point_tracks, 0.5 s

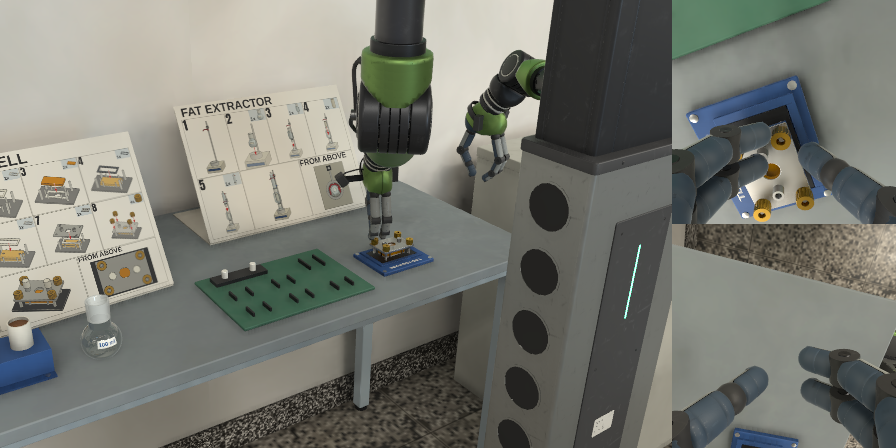R 314 -114 1621, -2 92 40, 80 25 -54, 20, tips 0 -19 146, 12 18 146, -12 18 146. L 80 9 1514, -1 91 41, -18 -41 90, 18, tips 0 18 146, 12 -17 147, -12 -17 147. Base. Camera 681, 2 -92 -40
0: (485.2, 116.6, 1.572)
1: (471.4, 168.4, 1.631)
2: (488.0, 172.4, 1.610)
3: (0.000, -0.019, 0.146)
4: (0.012, 0.018, 0.146)
5: (-0.012, 0.018, 0.146)
10: (376.1, 172.0, 1.465)
11: (372.3, 223.7, 1.531)
12: (376.6, 231.4, 1.497)
13: (0.000, 0.018, 0.146)
14: (0.012, -0.017, 0.147)
15: (-0.012, -0.017, 0.147)
base: (0.000, 0.000, 0.000)

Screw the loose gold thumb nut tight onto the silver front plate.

0: (485.3, 116.6, 1.572)
1: (471.3, 168.4, 1.631)
2: (488.2, 172.4, 1.609)
3: (0.000, -0.019, 0.145)
4: (0.012, 0.019, 0.147)
10: (377.4, 183.1, 1.414)
11: (373.4, 226.7, 1.503)
12: (388.0, 235.2, 1.479)
13: (0.000, 0.019, 0.146)
14: (0.012, -0.018, 0.147)
15: (-0.012, -0.018, 0.147)
